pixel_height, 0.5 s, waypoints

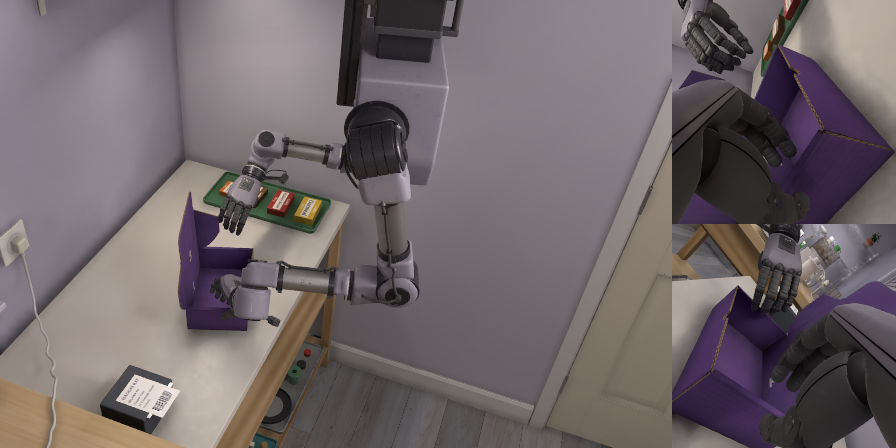R -176 1257 1481, -29 91 -31, -12 -36 -93, 30, tips 15 25 124, 22 69 125, 5 70 125, -13 70 122, -33 71 110. L -179 1298 1220, -48 86 15, -3 16 -99, 32, tips 15 -23 124, 23 -70 126, 5 -71 126, -13 -71 121, -33 -71 109. Base. Camera 1380, 5 64 77, 100 -7 0

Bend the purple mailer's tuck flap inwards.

R235252062527485526498t500502500i500498500m500497500r500496500l501496500 L228295129524497488517t500510500i501490500m500490500r499490500l498491500 B500500500
